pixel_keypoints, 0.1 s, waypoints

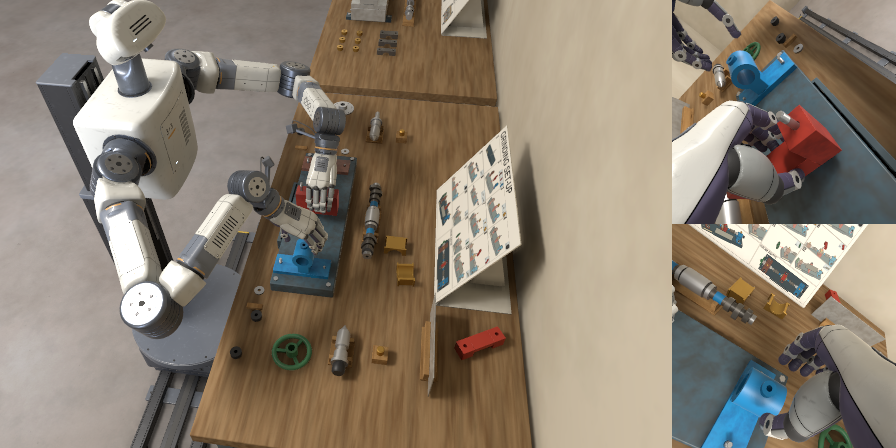R -82 37 1312, 0 61 79, 99 10 -8, 59, tips 15 10 125, 21 84 125, 4 84 126, -12 84 121, -28 86 109. L -53 -68 1503, 1 68 73, 22 -71 66, 28, tips 19 -31 125, 24 -75 126, 3 -73 125, -12 -85 121, -28 -87 109. Base. Camera 1145, 0 -68 -74

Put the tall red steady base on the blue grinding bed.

R463473501448518500483523500t501500500i501500500m500500500r500501500l500501500 L479417503481458500478471506t501466485i499519496m501516494r499500500l500500500 B500500500
